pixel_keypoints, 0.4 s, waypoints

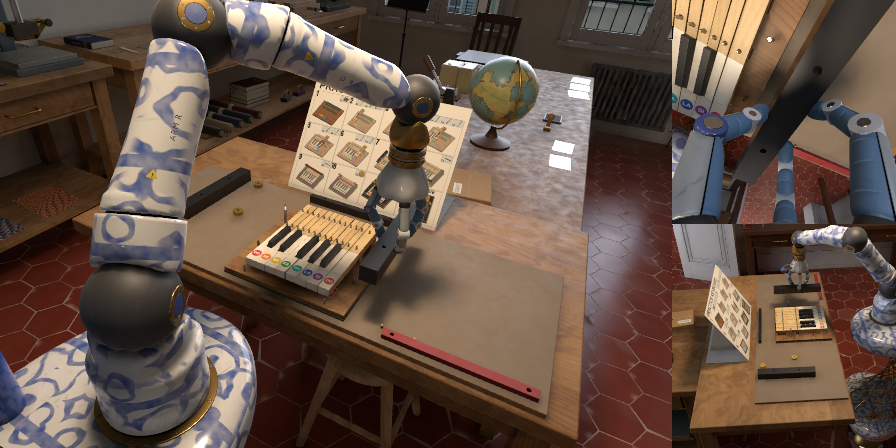R 107 20 802, -5 83 56, 88 30 -36, 45, tips 0 -25 148, 29 18 147, -28 18 147. Base. Camera 585, 5 -83 -55

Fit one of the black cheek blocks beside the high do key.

R538428530520506523544518531t500524489i491483495m507483495 B500500500
